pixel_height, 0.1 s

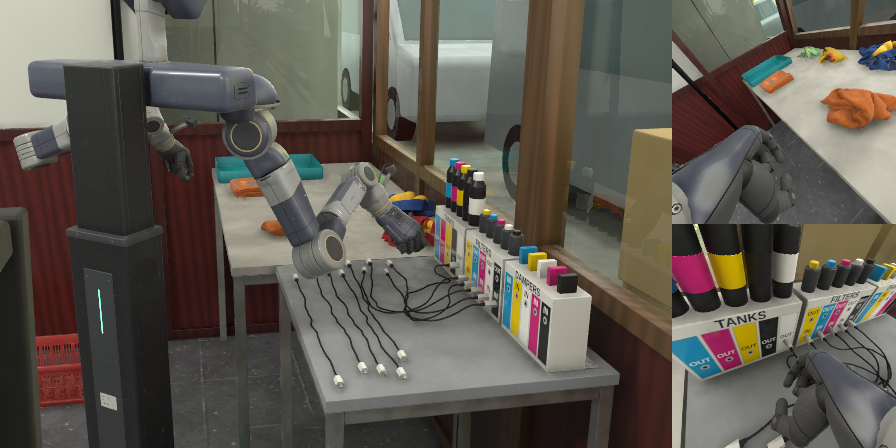R 187 613 1906, 14 88 45, 82 15 -55, 7, tips 17 31 107, 18 63 108, 6 43 74, -10 40 66, -21 39 59. L -422 498 2178, 26 97 -2, -7 0 -100, 7, tips 18 -31 106, 18 -63 108, 7 -44 74, -10 -40 66, -21 -40 59. Base. Camera 692, 0 28 96, 100 0 0

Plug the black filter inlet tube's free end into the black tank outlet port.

R400249070496469496501t500500500i500500500m500500500r500500500l500500500 L188180195500500500499t500501500i500500501m500500499r500500500l500500500
